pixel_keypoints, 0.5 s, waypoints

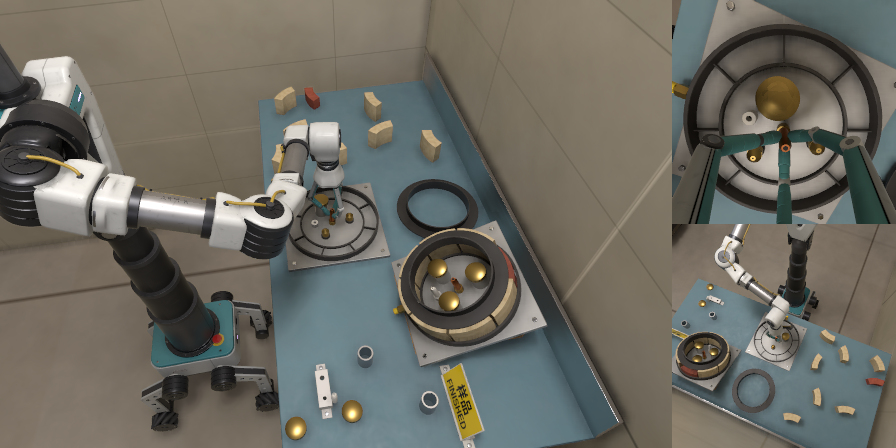R -13 -35 1339, 4 62 79, 100 -5 -2, 9, tips 0 -10 198, 9 6 199, -10 6 198. Base. Camera 1086, -4 -62 -78

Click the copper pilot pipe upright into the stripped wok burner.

R493447509485488508505486508t500529487i464477479m536479480 B500500500
